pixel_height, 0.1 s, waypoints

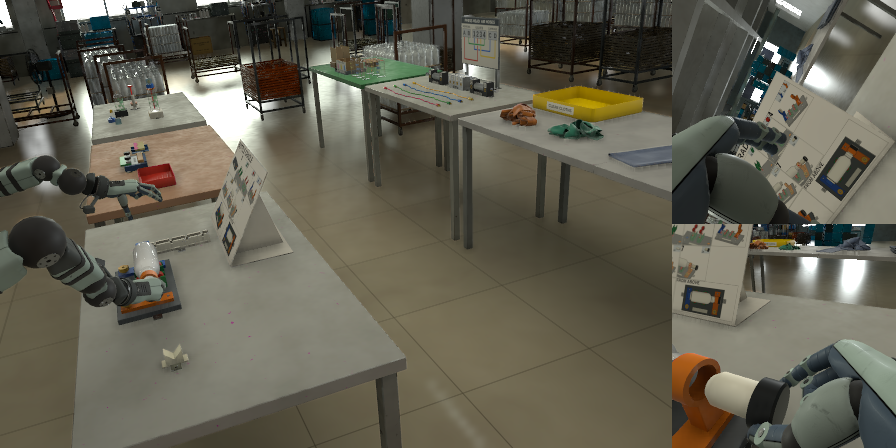R -541 704 1290, -26 66 71, 94 -1 35, 22, tips 12 16 104, 12 63 105, 6 38 52, -8 36 46. L -602 563 1538, 33 89 33, -87 42 -27, 81, tips 13 10 103, 20 -89 104, 5 -89 105, -9 -34 55. Base. Camera 794, -4 40 92, 100 10 0

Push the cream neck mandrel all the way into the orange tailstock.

R150291089500500500485t505541482i507461481m500500500r500499501 L144206231500500500500t499500500i500500500m500500500r500500500 B500500500
